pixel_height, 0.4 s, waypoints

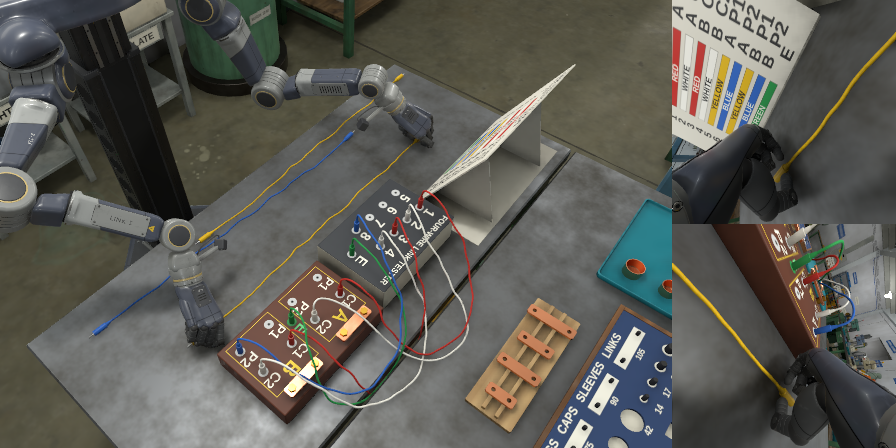R -293 1060 530, -30 90 -33, 73 -1 -68, 9, tips 17 29 106, 18 64 107, 6 43 75, -10 40 67, -22 39 59. L 228 1060 1140, 29 90 33, -76 1 65, 10, tips 17 -29 106, 18 -65 107, 6 -44 74, -10 -40 66, -22 -39 60. Base. Camera 1058, 0 78 62, 100 1 0

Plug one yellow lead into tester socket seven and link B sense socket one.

R200340000500500500493t500505500i500495501m500500500r500500499l500501500 L418141000500500501493t500495500i500505500m500500500r500500500l500500500 B500500500
